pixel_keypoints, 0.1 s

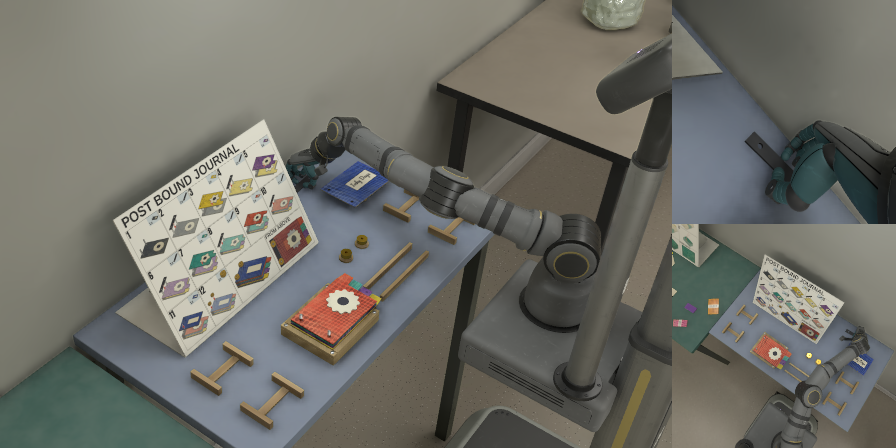R -83 -90 2068, -3 77 64, -84 -37 40, 6, tips 15 25 90, 15 51 91, 5 37 59. Base. Camera 1264, 4 -76 -64

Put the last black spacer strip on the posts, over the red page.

R465379500468443501461439499t501507497i501493497m500500497 B500500500
